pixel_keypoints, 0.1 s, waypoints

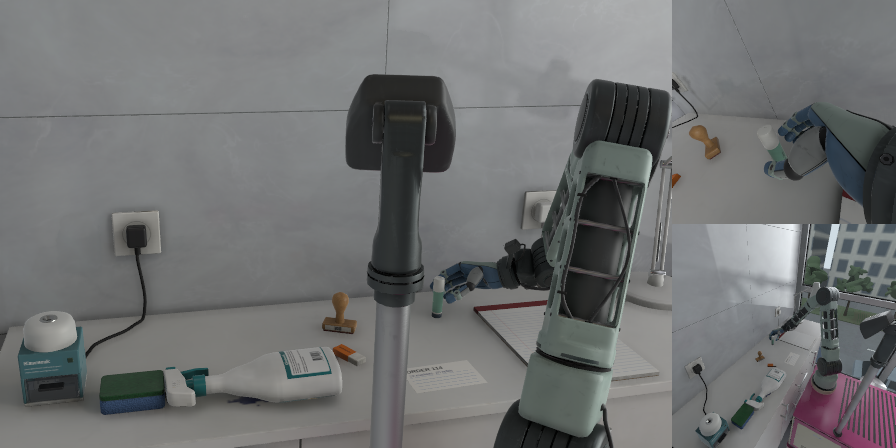R 211 133 1418, -81 56 -16, -39 -33 86, 39, tips 12 13 105, 18 66 106, 3 65 106, -11 66 103, -23 68 92. Camera 1441, 2 -94 -33

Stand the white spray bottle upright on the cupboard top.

R662531502625593500607574504t500500500i500500500m500500500r500500500l500501500
